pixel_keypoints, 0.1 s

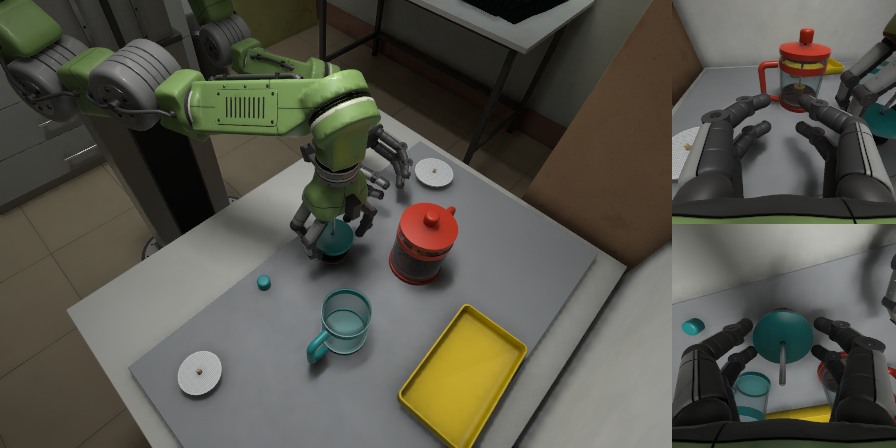R -5 17 649, -4 59 81, 83 -43 35, 67, tips 19 -42 146, 18 41 147, -18 42 146, -18 -42 146. L 99 -75 695, 52 81 -27, -84 42 -35, 30, tips 18 23 147, 18 -23 147, -18 -23 147, -18 23 147. Base. Camera 600, 4 -59 -81

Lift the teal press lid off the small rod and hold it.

R499443499476530501515498497t500505500i500495500m500494500r500505500 L518362500t500500500i500500500m500500500r500501500 B500500500
